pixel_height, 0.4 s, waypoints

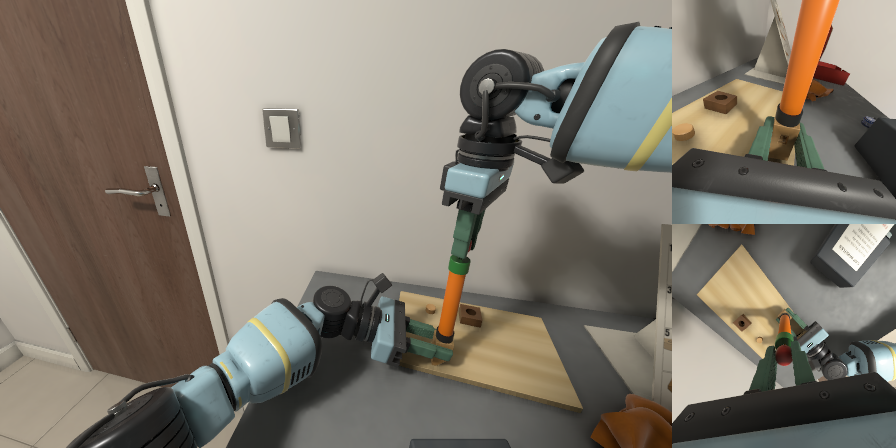R 188 210 356, 0 100 0, -68 0 -73, 21. L 189 414 352, 96 19 -19, -19 0 -98, 28. Base. Camera 465, 0 45 90, 100 0 0

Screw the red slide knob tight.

R463246249500536500479 L441344051500500500472 B500500500
